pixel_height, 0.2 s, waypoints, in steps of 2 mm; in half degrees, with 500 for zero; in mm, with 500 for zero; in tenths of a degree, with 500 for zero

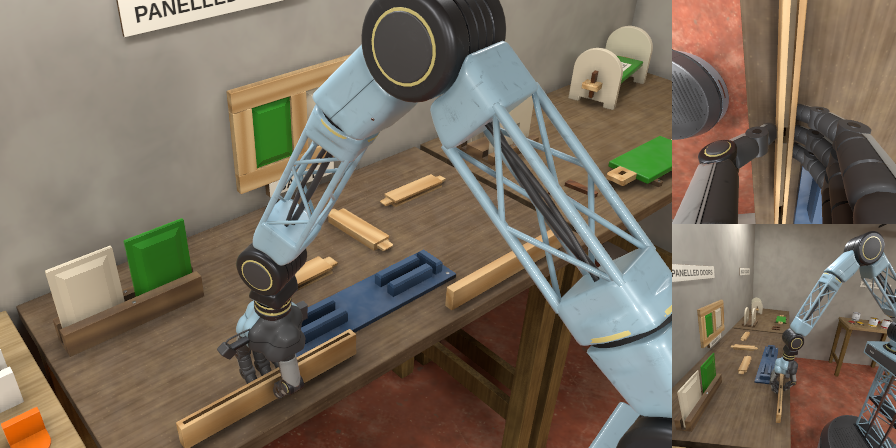R -121 920 882, -6 100 7, -60 -9 79, 14, tips 0 -20 175, 30 18 178, 0 18 178, -30 18 178. Base. Camera 1814, -1 56 83, 100 1 0

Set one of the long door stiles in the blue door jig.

R283362456500500500486t500520491i500488496m500488496r500488496
